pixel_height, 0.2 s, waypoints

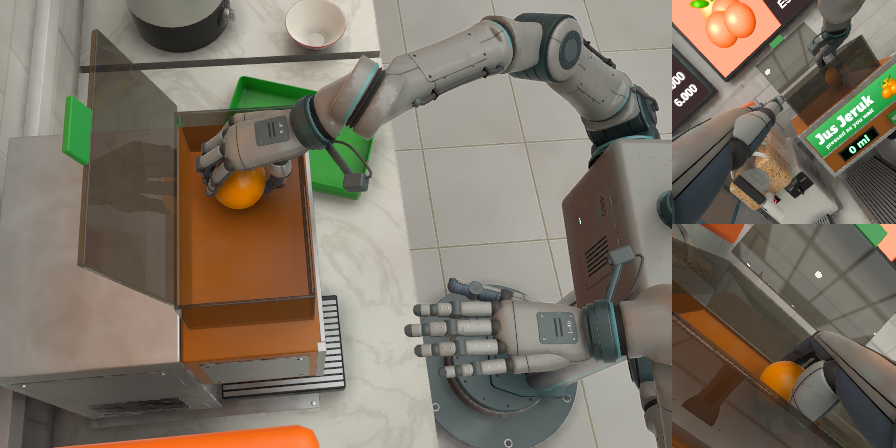R -96 772 378, -30 95 -5, -94 -31 -15, 62, tips 15 9 122, 22 85 123, 4 87 123, -12 83 119, -28 83 106. L 189 748 175, -47 88 0, 88 47 0, 27, tips 56 -103 74, 27 -140 92, 4 -150 97, -17 -141 92, -40 -120 81. Camera 1252, 4 92 39, 100 -4 0

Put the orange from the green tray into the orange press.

R239185479501500499485t500516497i499491500m500493499r501497500l500500500 L469334504500500500499t500500500i500500500m500500500r499500500l500500500
